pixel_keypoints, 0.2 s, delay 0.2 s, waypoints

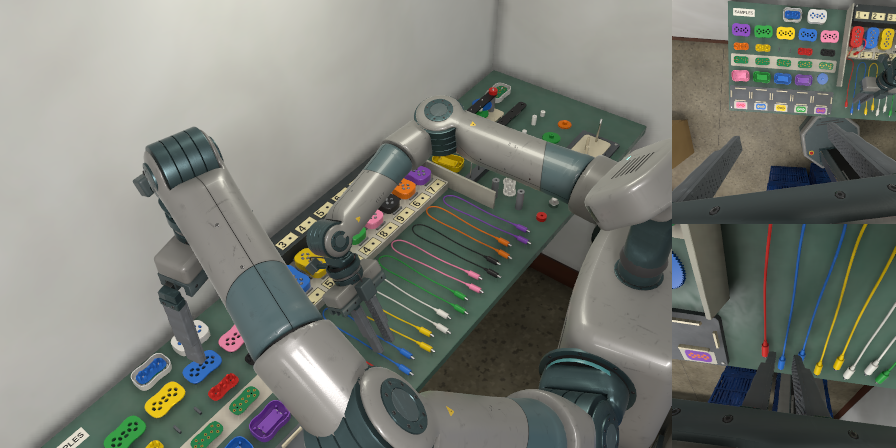R 96 243 1467, 42 83 37, 65 -56 51, 24. L -147 121 948, 7 71 70, 48 -64 60, 128. Base. Camera 1264, -7 -71 -70

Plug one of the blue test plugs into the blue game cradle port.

R529632515555710497569690497 L373542501420576501357695500 B501500500
